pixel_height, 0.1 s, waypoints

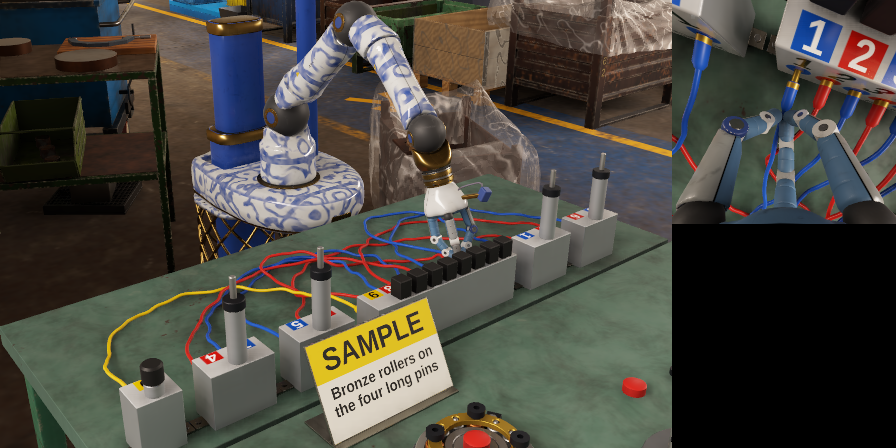R 239 708 1445, 27 94 -22, -88 14 -46, 0, tips 0 -11 147, 6 4 148, -2 5 143. Base. Camera 764, 0 40 91, 100 1 0

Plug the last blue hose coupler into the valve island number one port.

R461256056499500499526t500527483i469481471m522483480 B500500500
